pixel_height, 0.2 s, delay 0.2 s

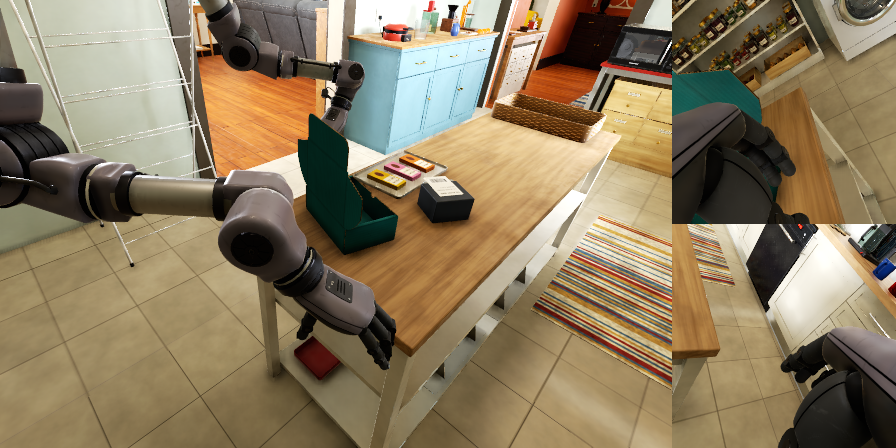R 30 435 327, 0 100 0, 100 0 -4, 96, tips 15 -12 123, 26 105 124, 5 106 125, -16 106 122, -40 102 103. L -15 470 1041, 0 100 0, 52 0 85, 33, tips 15 -22 124, 23 -71 125, 5 -71 125, -13 -71 122, -33 -72 110. Base. Camera 592, 3 58 81, 100 -5 0

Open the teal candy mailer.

R342334157500500500500 L323151123500500500500t499499500i500500499m500501500r500500500l500499500 B503538367
